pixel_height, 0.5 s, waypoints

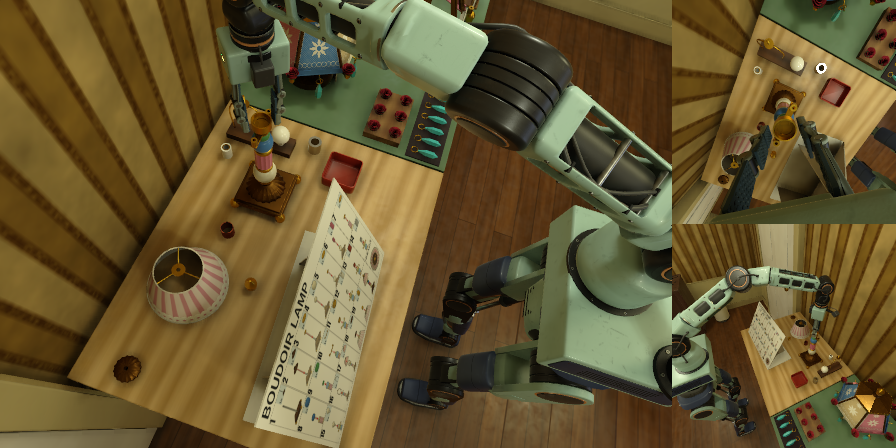R -69 642 509, 1 100 0, 93 -1 38, 47. Base. Camera 929, 10 90 42, 99 -11 0

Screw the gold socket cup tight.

R259116287500499500486
